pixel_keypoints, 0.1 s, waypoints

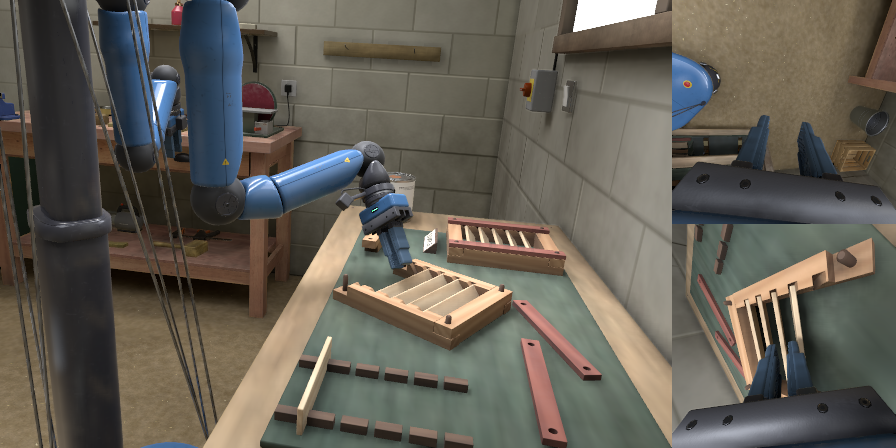R 124 71 1032, 27 91 -31, -62 41 67, 14. L -498 -224 1638, -6 85 53, 21 -51 84, 37. Base. Camera 1388, 6 -95 -30

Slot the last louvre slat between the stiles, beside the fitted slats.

R545470481573547474556561482 L334334499343383502332396497 B500500500
